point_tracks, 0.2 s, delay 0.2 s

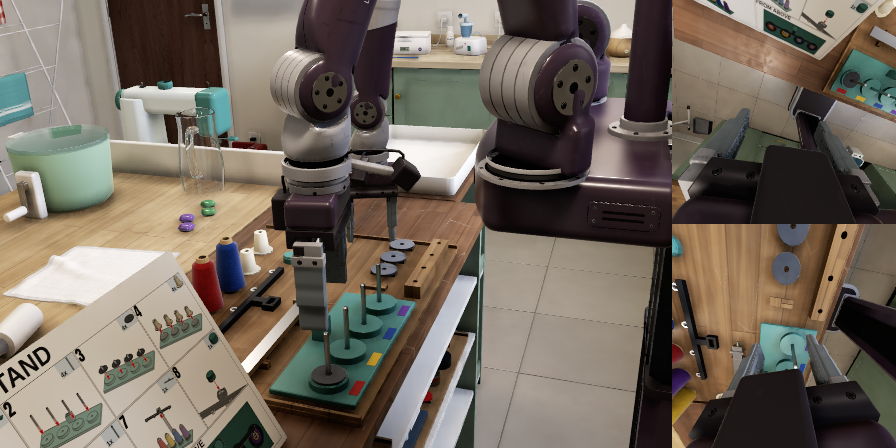R 62 16 1310, 5 93 37, 100 -4 -4, 62. L -12 74 792, 5 92 39, 19 -39 90, 94. Base. Camera 650, -4 -93 -38
0: (367.9, 166.8, 1.266)
1: (346.9, 232.7, 1.312)
2: (393.4, 231.0, 1.308)
10: (317.1, 187.1, 0.746)
11: (333.8, 269.1, 0.844)
12: (311.8, 319.7, 0.741)
base: (0.000, 0.000, 0.000)

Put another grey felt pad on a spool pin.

0: (379.9, 163.4, 1.354)
1: (360.0, 225.1, 1.401)
2: (403.5, 223.4, 1.397)
10: (317.4, 186.8, 0.747)
11: (334.0, 268.9, 0.844)
12: (312.1, 319.3, 0.741)
